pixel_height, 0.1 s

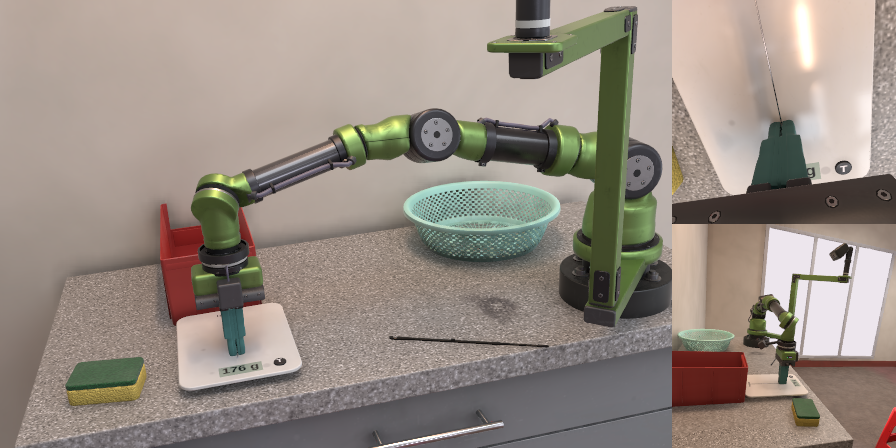R -182 510 930, 0 100 0, 98 0 22, 1. Camera 540, -2 34 94, 100 7 0

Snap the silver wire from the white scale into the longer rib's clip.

R235343030500500500502
